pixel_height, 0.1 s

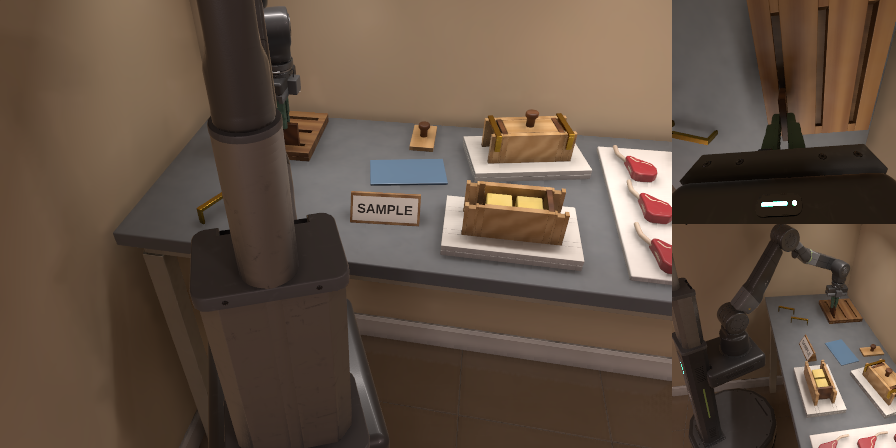R -150 621 1161, 0 100 0, 23 0 97, 9. Base. Camera 704, -3 63 78, 100 4 0

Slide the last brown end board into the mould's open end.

R283117093500500500491 B500500500
